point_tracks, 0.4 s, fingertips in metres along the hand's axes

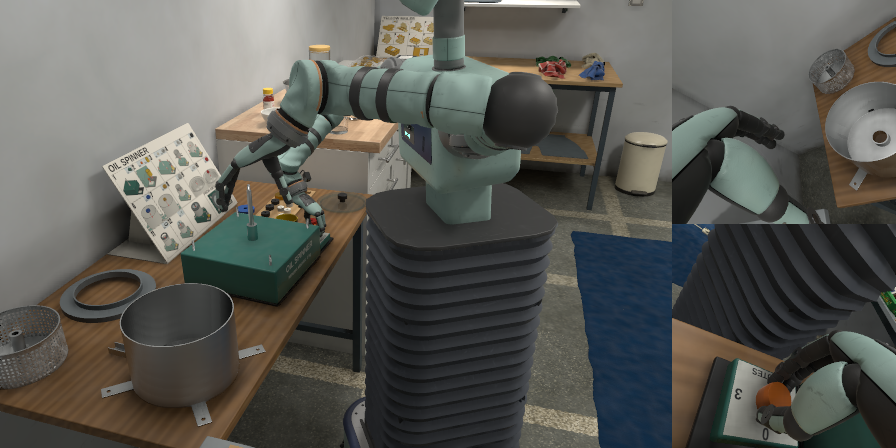R -59 23 1603, 4 90 43, 68 29 -67, 18, tips 13 23 104, 20 53 106, 6 55 105. L -125 -37 900, 1 90 44, 99 -7 13, 81, tips 13 10 103, 18 -89 104, 3 -90 105. Base. Camera 1501, -1 -90 -43
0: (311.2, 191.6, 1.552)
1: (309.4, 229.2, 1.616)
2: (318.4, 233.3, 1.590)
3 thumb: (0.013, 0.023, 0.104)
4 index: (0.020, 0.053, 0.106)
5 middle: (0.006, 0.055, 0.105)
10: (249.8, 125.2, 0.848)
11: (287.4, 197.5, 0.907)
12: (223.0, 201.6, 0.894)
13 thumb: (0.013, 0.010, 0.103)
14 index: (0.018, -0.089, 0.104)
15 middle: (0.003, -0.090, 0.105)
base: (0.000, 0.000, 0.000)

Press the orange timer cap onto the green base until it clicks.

0: (311.4, 193.6, 1.554)
1: (311.3, 231.9, 1.613)
2: (316.7, 234.4, 1.598)
3 thumb: (0.016, 0.050, 0.093)
4 index: (0.018, 0.039, 0.101)
5 middle: (0.005, 0.041, 0.099)
10: (250.0, 125.2, 0.848)
11: (287.5, 197.5, 0.906)
12: (223.1, 201.7, 0.894)
